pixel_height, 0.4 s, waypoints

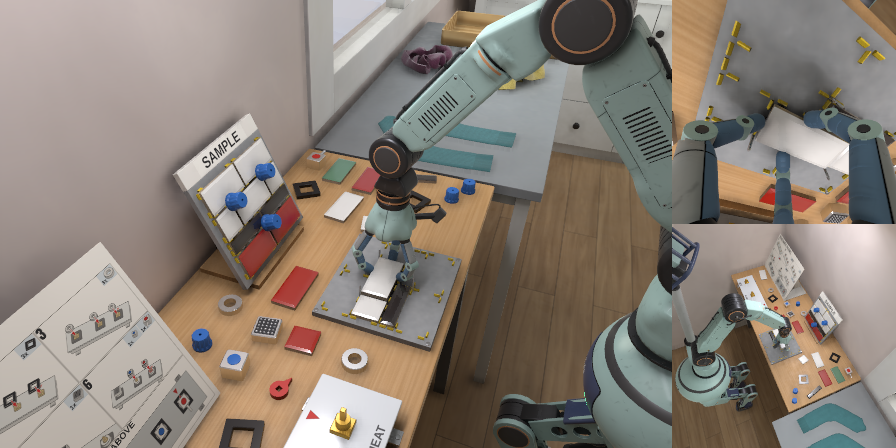R 95 705 785, -1 100 -4, -39 -4 -92, 51, tips 0 -32 142, 31 16 142, -30 16 142. Base. Camera 732, 0 61 79, 100 1 0

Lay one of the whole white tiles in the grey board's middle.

R387265031500500500507t500496504i504502504m496502504 B500500500
